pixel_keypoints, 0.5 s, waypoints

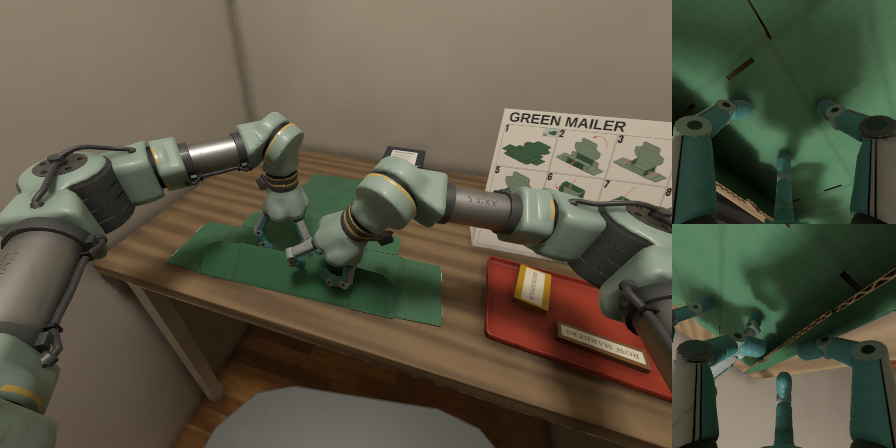R -43 76 541, -49 49 72, -23 73 -65, 38, tips 0 -29 133, 20 12 131, -25 14 133. L -101 42 641, 0 78 62, 32 -59 74, 82, tips 0 49 147, 42 -24 146, -43 -25 147. Base. Head 8 38. Camera 1250, 0 -78 -62

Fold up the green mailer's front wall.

R521553338480572363478629348t500498500i512502503m499501500 L448470515464513516443560510t500499500i498498502m501493501 B501500500 E501500
